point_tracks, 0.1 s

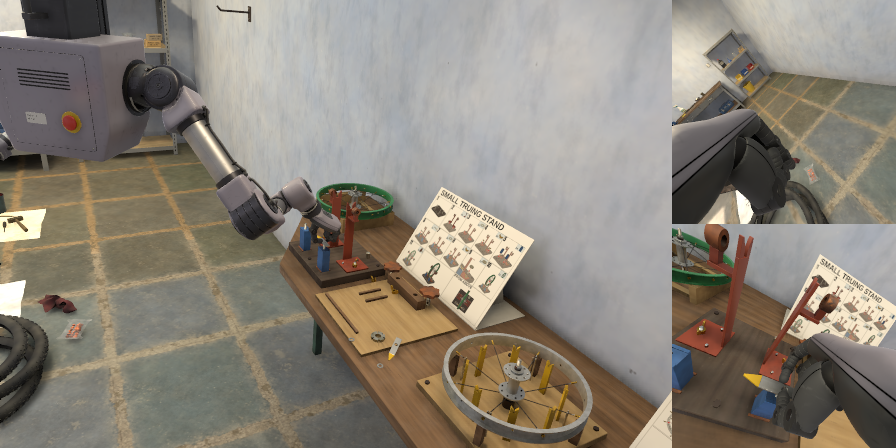R -35 62 1626, -11 85 51, 96 -5 29, 3, tips 15 32 109, 22 57 110, 5 45 63, -12 43 56, -28 41 51. L -948 -253 1791, -6 90 43, 17 43 -89, 0, tips 21 -44 81, 20 -47 125, 5 -44 74, -11 -40 66, -27 -38 60. Base. Camera 871, 6 -90 -42
0: (327.8, 209.7, 1.565)
1: (320.3, 242.7, 1.623)
2: (327.4, 242.3, 1.629)
3: (0.015, 0.032, 0.109)
4: (0.022, 0.057, 0.110)
5: (0.005, 0.045, 0.063)
6: (-0.012, 0.043, 0.056)
7: (-0.028, 0.041, 0.051)
10: (57.2, 116.3, 1.739)
11: (62.4, 151.3, 1.782)
12: (64.1, 149.5, 1.800)
13: (0.021, -0.044, 0.081)
14: (0.020, -0.047, 0.125)
15: (0.005, -0.044, 0.074)
16: (-0.011, -0.040, 0.066)
17: (-0.027, -0.038, 0.060)
base: (0.000, 0.000, 0.000)

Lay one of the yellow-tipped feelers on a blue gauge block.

0: (327.8, 210.3, 1.565)
1: (320.8, 243.2, 1.624)
2: (326.9, 242.9, 1.630)
3: (0.019, 0.045, 0.103)
4: (0.021, 0.045, 0.103)
5: (0.005, 0.045, 0.064)
10: (57.3, 116.3, 1.740)
11: (62.4, 151.2, 1.782)
12: (64.1, 149.5, 1.800)
14: (0.020, -0.048, 0.125)
15: (0.005, -0.043, 0.075)
17: (-0.027, -0.037, 0.060)
